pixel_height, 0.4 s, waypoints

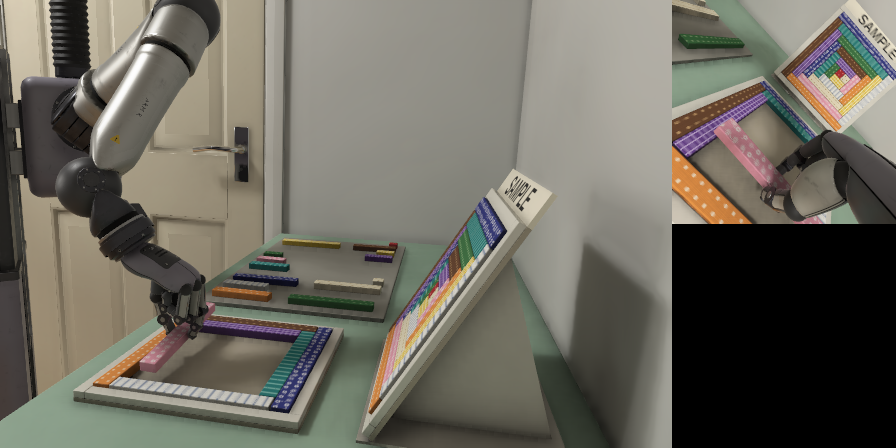R -184 259 617, 1 100 10, 98 1 -20, 7, tips 13 26 104, 13 53 105, 6 38 53, -8 36 47. Base. Camera 302, 1 19 98, 100 -3 0

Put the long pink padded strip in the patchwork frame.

R178340028500499500493t501509497i502491497r500500500 B500500500
